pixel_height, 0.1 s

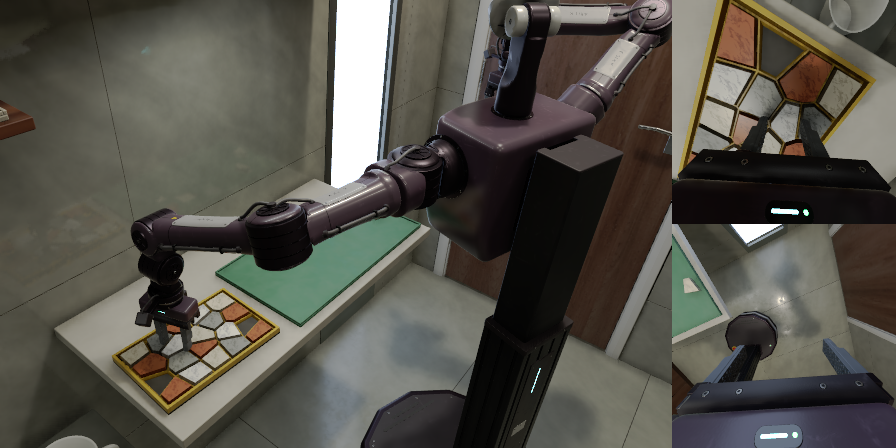R 488 594 1458, 0 100 0, 83 0 56, 110. L -313 876 825, 0 100 0, -95 0 32, 46. Base. Camera 908, 2 56 83, 100 -3 0

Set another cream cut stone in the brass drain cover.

R500112313500500500500 L174336044500500500512 B500500500
